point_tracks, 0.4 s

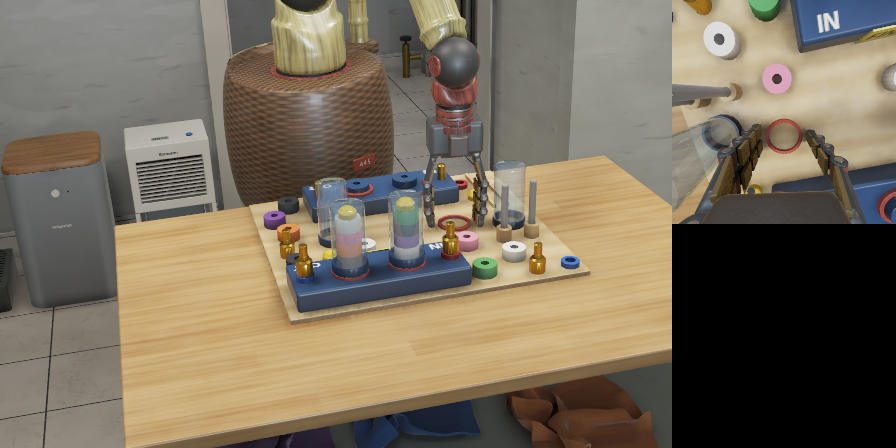R 210 -17 1706, 5 90 43, -100 8 -4, 71. Base. Camera 769, -6 -90 -44
0: (453.4, 150.1, 1.655)
1: (478.8, 211.5, 1.708)
2: (428.1, 215.3, 1.705)
base: (0.000, 0.000, 0.000)

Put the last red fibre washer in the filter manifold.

0: (453.8, 149.9, 1.654)
1: (474.7, 211.6, 1.707)
2: (432.9, 214.7, 1.705)
